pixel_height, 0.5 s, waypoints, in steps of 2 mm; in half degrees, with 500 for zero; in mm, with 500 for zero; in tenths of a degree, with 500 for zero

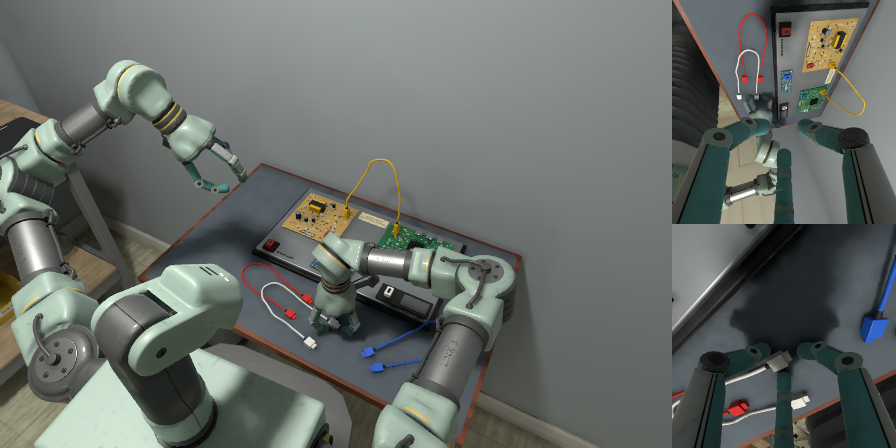R 7 879 560, 0 100 0, -12 0 -99, 36, tips 0 -26 147, 22 13 147, -23 13 147. L -204 568 703, 58 82 -1, 3 0 100, 37, tips 0 26 147, 23 -13 147, -23 -13 146. Base. Camera 1744, 1 71 71, 100 -1 0

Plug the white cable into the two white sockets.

R335322432500500500482t500509500i491495500m508495500 L232176588500500500499t500501500i500500500m500500500 B500500500
